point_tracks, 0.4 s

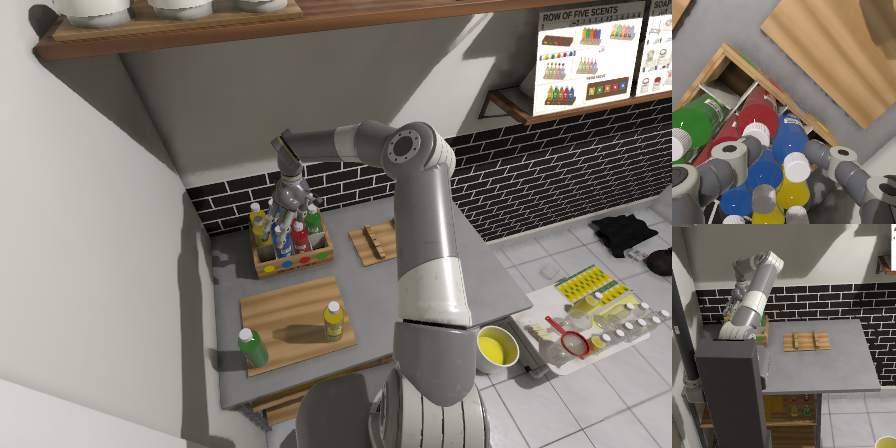R -137 -5 1019, -6 70 71, -56 57 -61, 37, tips 0 -32 176, 30 105 171, 0 29 178, -30 104 171. Base. Camera 1029, 0 -65 -76
0: (291.5, 193.2, 0.934)
1: (298.5, 216.5, 1.036)
2: (287.3, 226.5, 1.002)
3: (0.000, -0.032, 0.176)
4: (0.030, 0.105, 0.171)
5: (0.000, 0.029, 0.178)
6: (-0.030, 0.104, 0.171)
base: (0.000, 0.000, 0.000)

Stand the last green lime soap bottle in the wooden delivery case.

0: (277.7, 210.5, 0.862)
1: (287.2, 233.6, 0.965)
2: (274.6, 245.7, 0.928)
3: (0.000, -0.033, 0.175)
4: (0.030, 0.124, 0.157)
5: (0.000, 0.030, 0.178)
6: (-0.030, 0.123, 0.159)
